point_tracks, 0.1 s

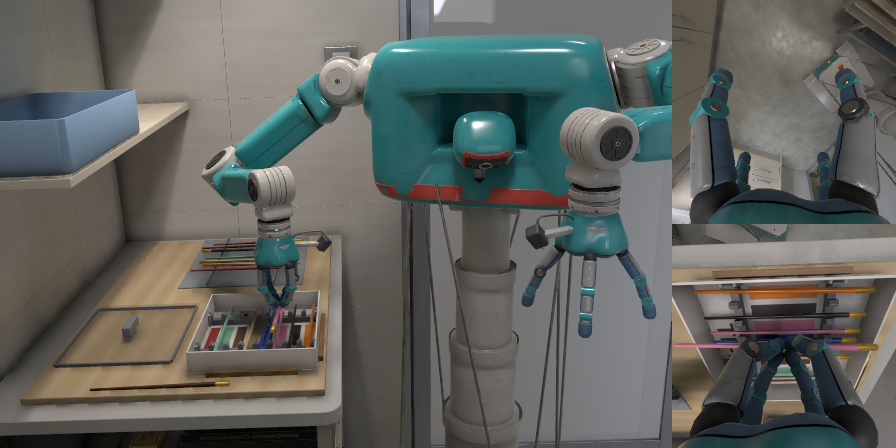R -103 139 1308, 5 96 29, -73 23 -64, 3, tips 0 -8 123, 9 0 123, 0 9 123, -9 0 122. L 320 102 907, 4 95 30, -94 -7 34, 126, tips 0 73 123, 73 0 123, 0 -73 123, -73 0 123. Base. Camera 1387, -4 -96 -29
0: (274.1, 236.6, 1.273)
1: (283.7, 296.8, 1.316)
2: (273.9, 300.5, 1.301)
3: (0.000, -0.008, 0.123)
4: (0.009, 0.000, 0.123)
5: (0.000, 0.009, 0.123)
6: (-0.009, 0.000, 0.122)
10: (592.2, 213.0, 0.871)
11: (527.0, 297.5, 0.932)
12: (648.4, 309.5, 0.882)
13: (0.000, 0.073, 0.123)
14: (0.073, 0.000, 0.123)
15: (0.000, -0.073, 0.123)
16: (-0.073, 0.000, 0.123)
base: (0.000, 0.000, 0.000)

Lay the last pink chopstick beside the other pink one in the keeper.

0: (275.0, 242.3, 1.268)
1: (284.1, 302.8, 1.309)
2: (275.8, 306.2, 1.296)
3: (0.000, 0.000, 0.119)
4: (-0.004, 0.000, 0.115)
5: (0.000, -0.004, 0.115)
6: (0.001, 0.000, 0.117)
10: (592.1, 212.7, 0.872)
11: (526.9, 297.2, 0.932)
12: (648.2, 309.1, 0.882)
